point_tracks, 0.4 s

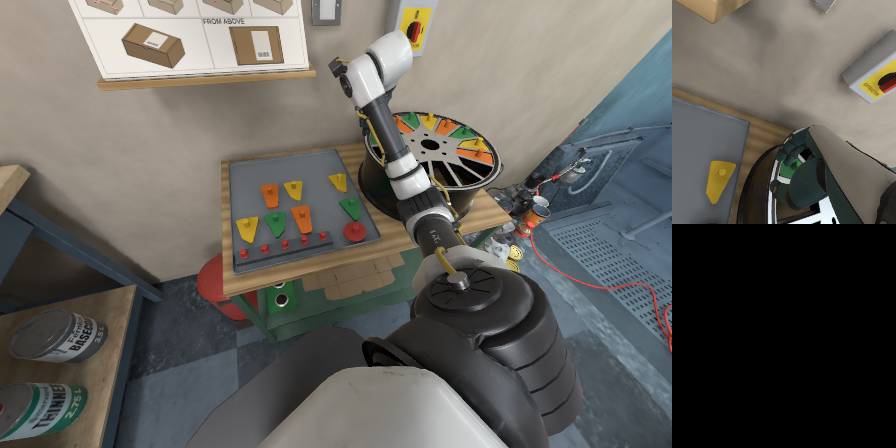R 84 -282 648, -5 60 80, 8 -79 60, 26, tips 15 26 124, 24 67 125, 7 68 125, -10 40 66, -22 39 59. Base. Head -40 49. Camera 1371, 5 -60 -80
0: (371.6, 79.5, 0.552)
1: (363.9, 130.0, 0.634)
2: (363.9, 121.5, 0.662)
3: (0.015, 0.026, 0.124)
4: (0.024, 0.067, 0.125)
5: (0.007, 0.068, 0.125)
6: (-0.010, 0.040, 0.066)
7: (-0.022, 0.039, 0.059)
base: (0.000, 0.000, 0.000)
head: (-0.690, 0.851)

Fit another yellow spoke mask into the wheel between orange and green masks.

0: (341.1, 111.5, 0.593)
1: (336.1, 154.9, 0.675)
2: (340.2, 146.3, 0.703)
4: (0.024, 0.068, 0.125)
7: (-0.021, 0.039, 0.059)
head: (-0.689, 0.851)
